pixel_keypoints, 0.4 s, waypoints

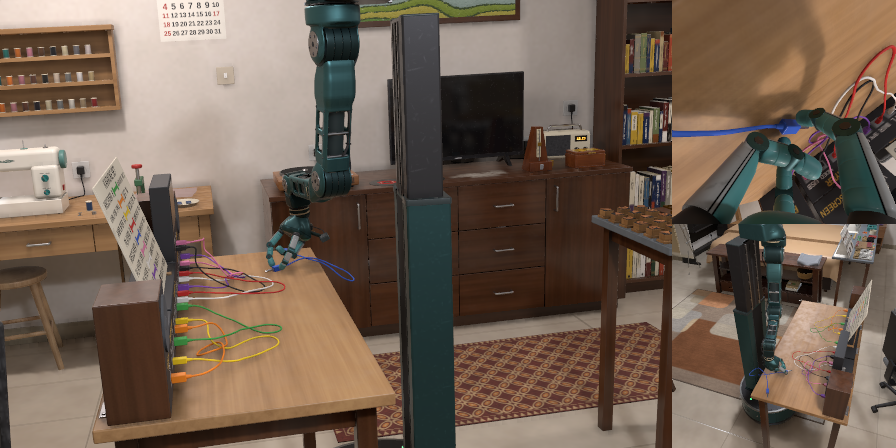R -159 119 2204, -38 91 -19, -62 -40 -67, 37, tips 0 30 107, 22 13 153, -22 13 153. Base. Camera 628, -5 -97 -23

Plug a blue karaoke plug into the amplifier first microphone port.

R460505501450565499439556502t500500500i500500500m499500500 B500501500
